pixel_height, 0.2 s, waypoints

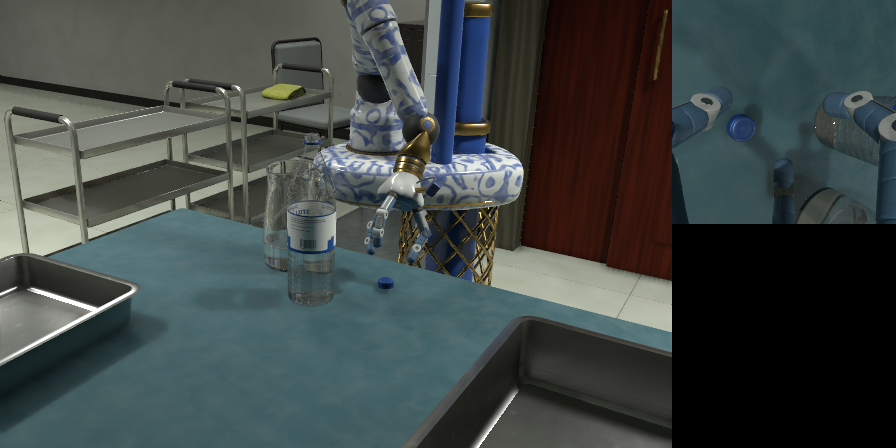R 105 500 1249, -28 79 -54, -96 -28 8, 75, tips 0 -52 147, 37 21 147, -37 21 147. Camera 587, 1 34 94, 100 -2 0

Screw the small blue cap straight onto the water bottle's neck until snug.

R386249081522482494487t500509500i495498500m505498500
